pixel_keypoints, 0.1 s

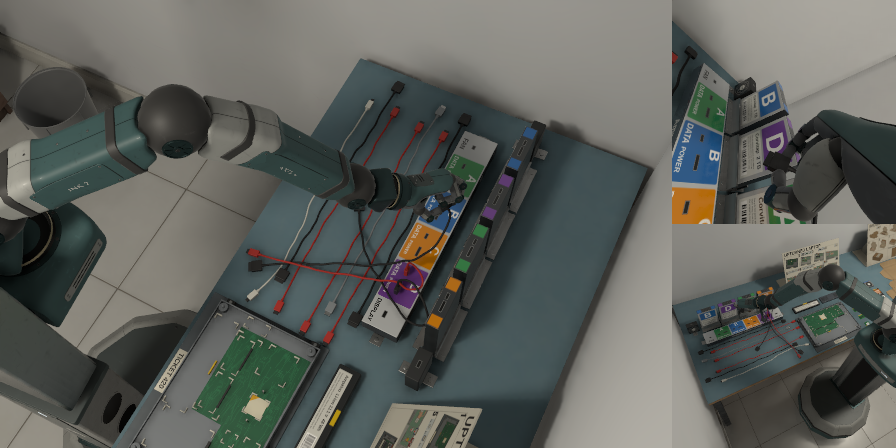R 211 -26 1436, 46 54 70, 81 -57 -9, 9, tips 18 30 107, 18 62 108, 6 45 63. Base. Camera 1431, -7 -44 -89

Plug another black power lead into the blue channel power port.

R582425509604489504612480506t500510496i502489495m500500501 B500500500
